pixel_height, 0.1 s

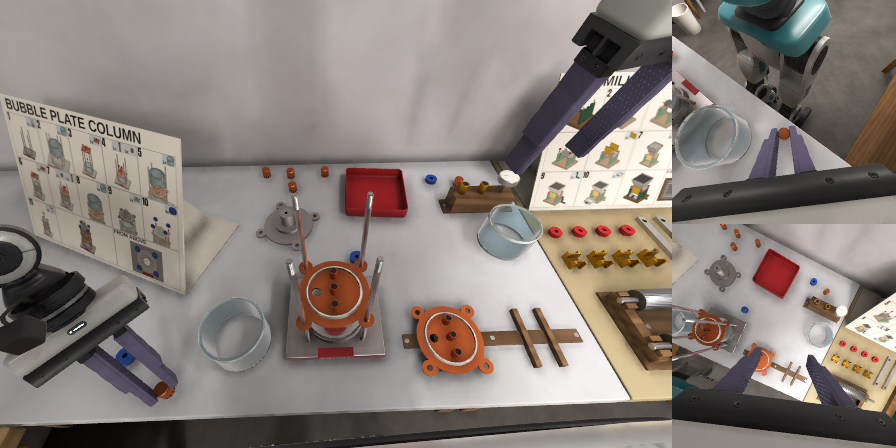R 255 205 276, -5 99 13, 94 0 33, 83. L -263 477 76, 37 87 -34, -68 0 -73, 20. Base. Head -4 51. Camera 524, 0 78 63, 100 0 0

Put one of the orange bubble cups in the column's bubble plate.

R550151318500500500500 L154373092500508500494 B500500500
